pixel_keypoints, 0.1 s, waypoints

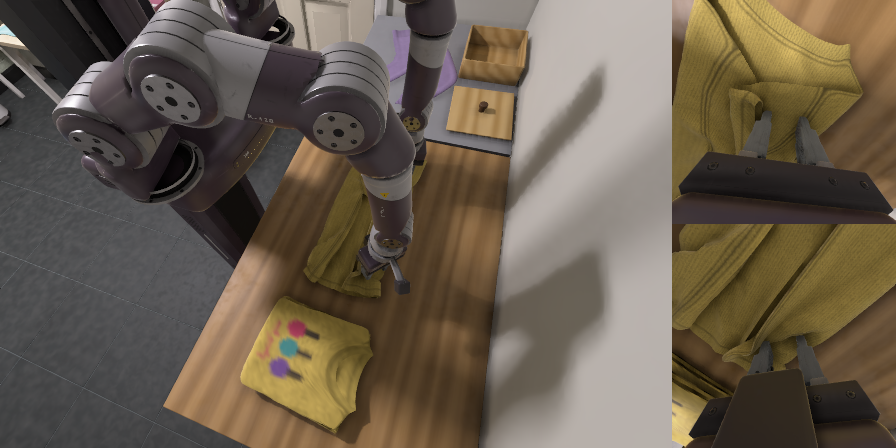R 92 107 744, -4 46 89, 87 -42 26, 36. L 179 -139 872, 2 47 88, 100 7 -6, 35. Base. Camera 728, -7 -48 -87

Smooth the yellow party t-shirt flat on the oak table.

R544538500523576498546557502 L568382502571426502548424502 B500500500
